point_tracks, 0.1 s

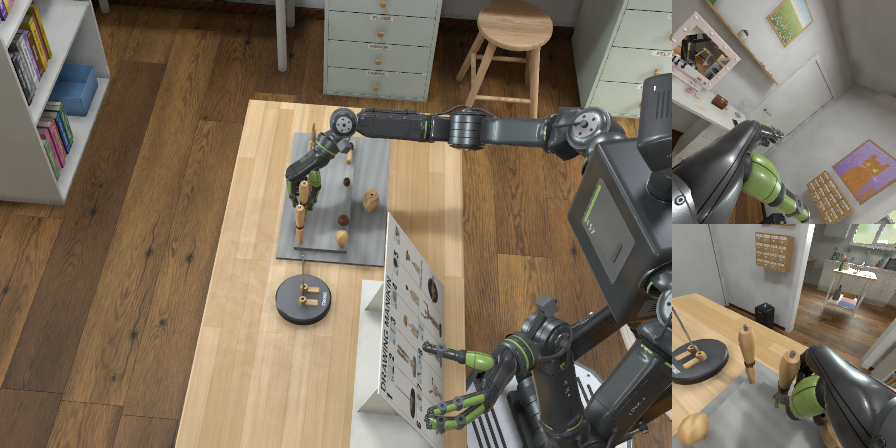R -77 -44 1957, 2 92 39, -98 9 -17, 3, tips 15 34 125, 15 60 126, 7 44 67, -10 40 59, -21 40 53. L 146 237 1230, -100 -5 -2, 2 -73 68, 96, tips 15 12 123, 21 -106 124, 4 -106 125, -13 -107 122, -28 -104 102. Base. Camera 1599, 3 -61 -79
0: (301.2, 157.5, 1.911)
1: (307.8, 204.4, 1.959)
2: (298.3, 205.2, 1.955)
3: (0.015, 0.034, 0.125)
4: (0.015, 0.060, 0.126)
5: (0.007, 0.044, 0.067)
6: (-0.010, 0.040, 0.059)
7: (-0.021, 0.040, 0.053)
10: (509.8, 382.4, 1.232)
11: (429.0, 347.0, 1.269)
12: (433.7, 412.8, 1.190)
13: (0.015, 0.012, 0.123)
14: (0.021, -0.106, 0.124)
15: (0.004, -0.106, 0.125)
16: (-0.013, -0.107, 0.122)
17: (-0.028, -0.104, 0.102)
base: (0.000, 0.000, 0.000)

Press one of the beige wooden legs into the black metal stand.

0: (301.0, 150.9, 1.893)
1: (307.0, 198.5, 1.941)
2: (298.7, 199.2, 1.938)
3: (0.017, 0.045, 0.122)
4: (0.017, 0.050, 0.123)
5: (0.007, 0.044, 0.065)
6: (-0.010, 0.041, 0.057)
7: (-0.021, 0.041, 0.052)
10: (509.6, 382.2, 1.232)
11: (428.9, 346.9, 1.269)
12: (433.5, 412.8, 1.190)
